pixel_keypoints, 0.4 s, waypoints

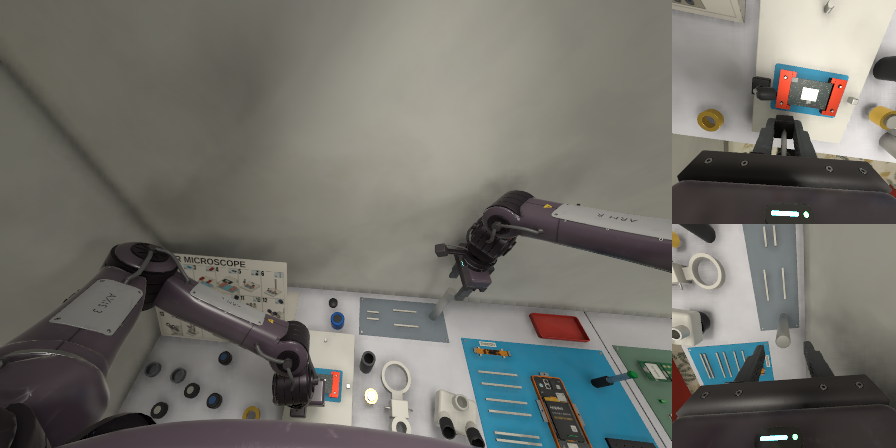R 333 169 672, 0 67 74, 9 -74 67, 55. L -81 444 620, 0 67 74, 100 2 -1, 25. Base. Head 5 48. Camera 837, 0 -67 -74

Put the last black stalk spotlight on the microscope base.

R637554500 L484739512489755504483748516 B500500500
